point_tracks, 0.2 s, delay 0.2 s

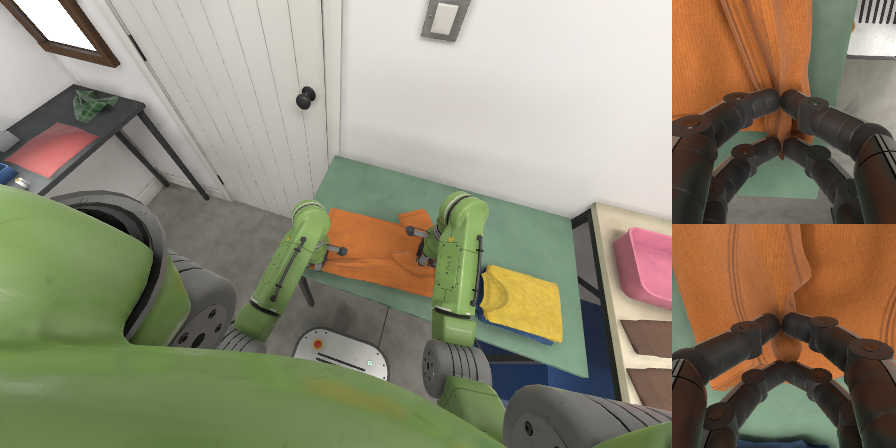R 269 101 749, -1 49 87, 30 -83 47, 0, tips 18 -9 147, 18 6 148, -18 6 147, -18 -3 148. L -58 114 781, 0 49 87, -30 83 -47, 0, tips 18 4 147, 18 -10 147, -18 -9 148, -18 6 148. Base. Camera 1563, 0 -49 -87
0: (439.2, 239.0, 0.644)
1: (424.0, 259.4, 0.744)
2: (424.8, 253.5, 0.753)
3: (0.018, -0.009, 0.147)
4: (0.018, 0.006, 0.148)
5: (-0.018, 0.006, 0.147)
6: (-0.018, -0.003, 0.148)
10: (313.7, 243.5, 0.676)
11: (315.4, 262.2, 0.776)
12: (317.5, 256.5, 0.786)
13: (0.018, 0.004, 0.147)
14: (0.018, -0.010, 0.147)
15: (-0.018, -0.009, 0.148)
16: (-0.018, 0.006, 0.148)
base: (0.000, 0.000, 0.000)

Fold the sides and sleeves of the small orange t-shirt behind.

0: (440.4, 233.7, 0.645)
1: (425.1, 254.9, 0.744)
2: (425.9, 249.0, 0.754)
3: (0.019, 0.021, 0.129)
4: (0.018, -0.034, 0.117)
5: (-0.018, -0.032, 0.118)
6: (-0.018, 0.038, 0.116)
10: (315.6, 236.7, 0.679)
11: (317.0, 256.3, 0.779)
12: (319.1, 250.6, 0.789)
13: (0.018, -0.025, 0.128)
14: (0.018, 0.032, 0.119)
15: (-0.018, 0.033, 0.118)
16: (-0.018, -0.035, 0.117)
base: (0.000, 0.000, -0.001)
